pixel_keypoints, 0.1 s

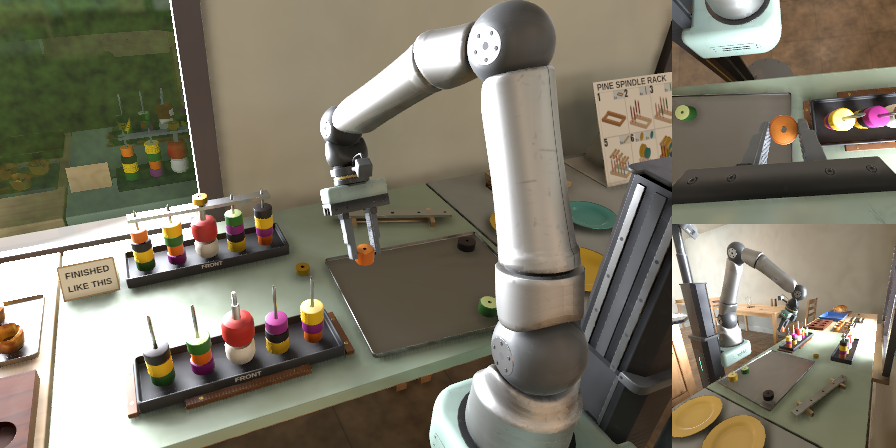R 51 47 942, 18 98 7, -93 19 -31, 33. Base. Camera 718, 1 -85 -53

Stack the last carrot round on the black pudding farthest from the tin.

R488438474513535473487543475
